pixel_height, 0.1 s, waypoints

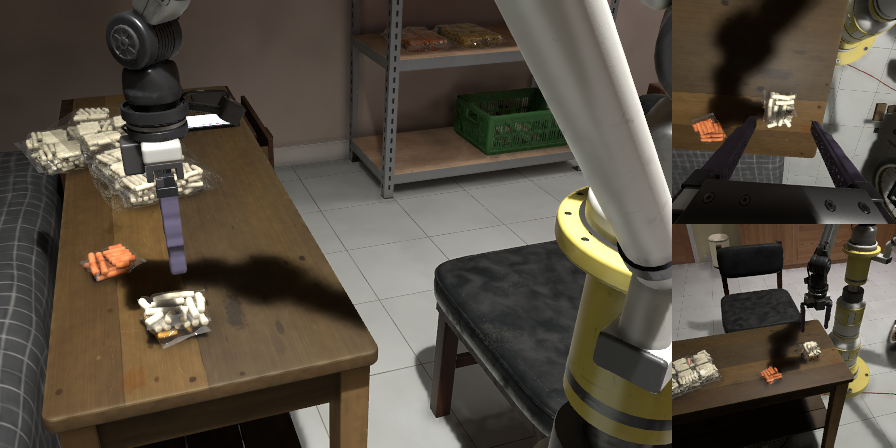R -189 385 660, 0 100 0, 30 0 -95, 80. Camera 517, 0 48 88, 100 0 0

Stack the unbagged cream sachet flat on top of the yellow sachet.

done
